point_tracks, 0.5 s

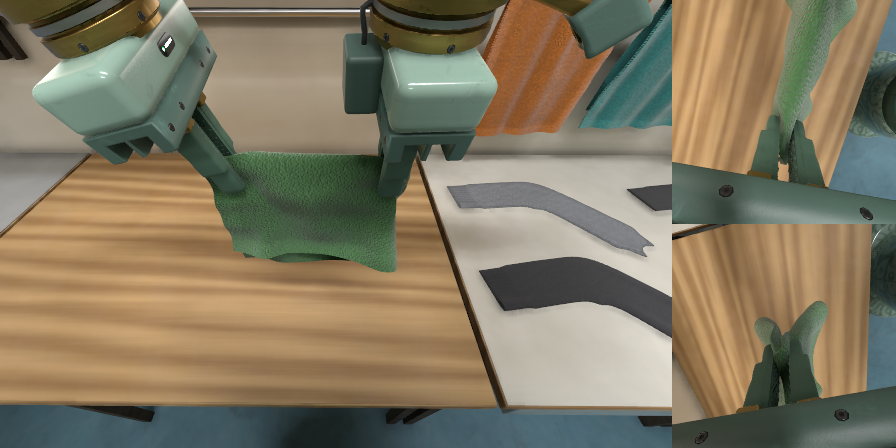R 50 -45 249, 0 53 85, 4 85 -53, 11. L -100 -48 250, 23 52 82, 3 84 -54, 10. Base. Head 0 48. Camera 427, 0 -67 -74
0: (424.8, 27.8, 0.147)
1: (385.4, 163.1, 0.257)
2: (390.2, 187.6, 0.241)
10: (111.3, 29.7, 0.151)
11: (226.5, 183.9, 0.242)
12: (232.3, 160.7, 0.258)
base: (0.000, 0.000, 0.000)
head: (0.000, 0.836)

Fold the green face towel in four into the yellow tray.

0: (426.8, 3.0, 0.139)
1: (386.0, 155.2, 0.248)
2: (390.2, 176.3, 0.234)
10: (100.0, 3.7, 0.142)
11: (224.1, 172.4, 0.234)
12: (229.6, 151.8, 0.248)
